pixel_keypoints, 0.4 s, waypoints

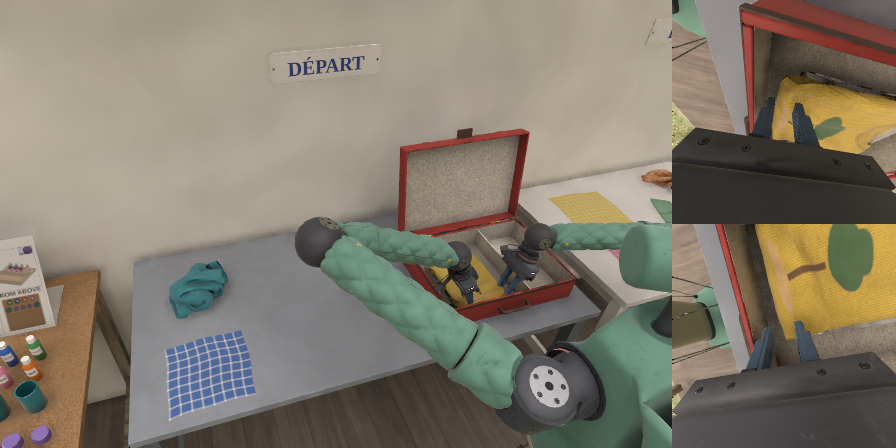R 566 211 1538, -35 82 46, -32 -56 76, 30. L 429 237 1500, 34 69 64, -30 -57 77, 26. Base. Camera 1192, 1 -78 -62

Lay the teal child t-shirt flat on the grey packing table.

R690531482676584481665566486 L624554478626581483634599477 B500500500
